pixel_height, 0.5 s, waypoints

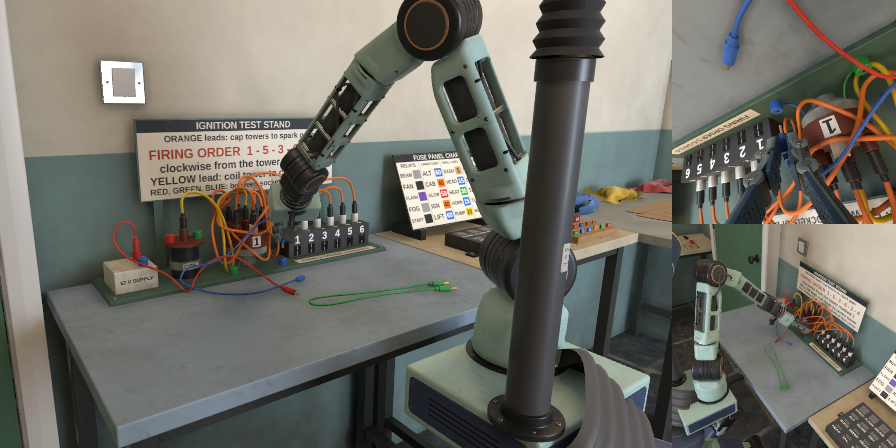R -113 296 1140, -21 62 75, -96 1 -27, 11. Base. Camera 387, 0 23 97, 100 -2 0

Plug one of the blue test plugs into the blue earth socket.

R282237078500500500489 B500500500
